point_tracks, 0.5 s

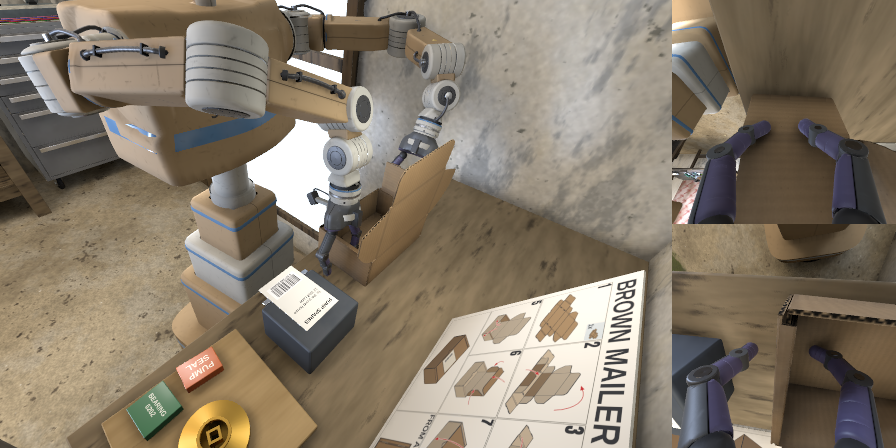R 7 78 667, -6 85 52, 63 -38 68, 59, tips 0 -39 146, 0 37 146. L 158 -74 774, -32 90 30, 81 42 -40, 32, tips 0 25 146, 0 -23 146. Base. Camera 1357, 7 -75 -65
0: (342.3, 210.3, 0.605)
1: (326.3, 268.5, 0.640)
2: (349.5, 251.4, 0.694)
3: (0.000, -0.039, 0.146)
4: (0.000, 0.037, 0.146)
10: (418.9, 145.5, 0.739)
11: (408.8, 197.0, 0.764)
12: (389.9, 188.8, 0.785)
13: (0.000, 0.025, 0.146)
14: (0.000, -0.023, 0.146)
base: (0.000, 0.000, 0.000)

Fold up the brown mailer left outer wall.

0: (342.8, 213.7, 0.610)
1: (322.4, 273.8, 0.636)
2: (351.8, 252.5, 0.707)
4: (0.000, 0.059, 0.148)
10: (419.1, 145.7, 0.738)
11: (409.1, 197.3, 0.763)
12: (389.9, 189.0, 0.784)
13: (0.000, 0.026, 0.146)
14: (0.000, -0.024, 0.146)
